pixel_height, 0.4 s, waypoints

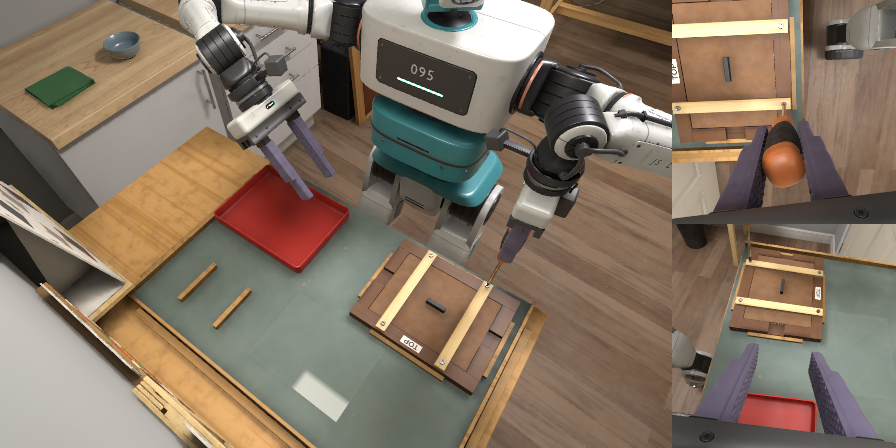R -49 567 509, 54 74 -40, -60 0 -80, 54. L 280 614 398, 0 100 0, 51 0 86, 30. Base. Camera 798, -2 81 59, 100 2 0

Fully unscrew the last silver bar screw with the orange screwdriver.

R316180231500500500500 L512237208500510500470 B500500500
